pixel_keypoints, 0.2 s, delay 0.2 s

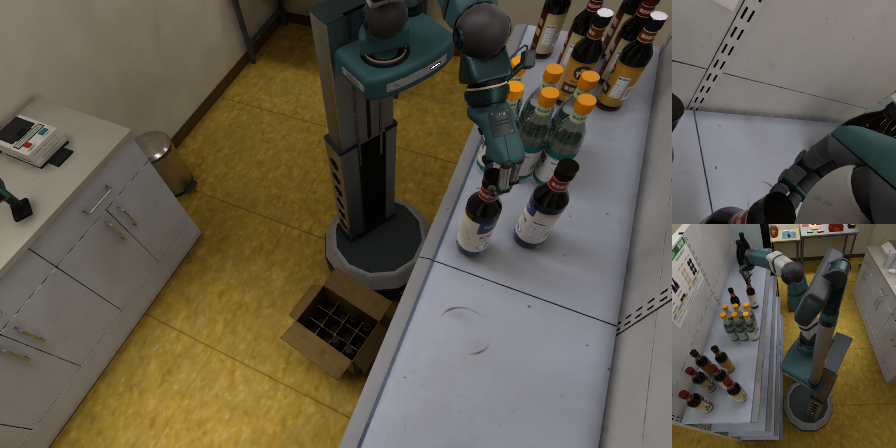R 272 -81 727, 11 52 85, 21 82 -53, 25, tips 15 26 124, 21 67 125, 5 65 125. Base. Camera 2104, -10 -52 -85

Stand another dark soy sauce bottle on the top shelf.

R673360509654422502660442513t504531488i499479492m500490496 B500500500
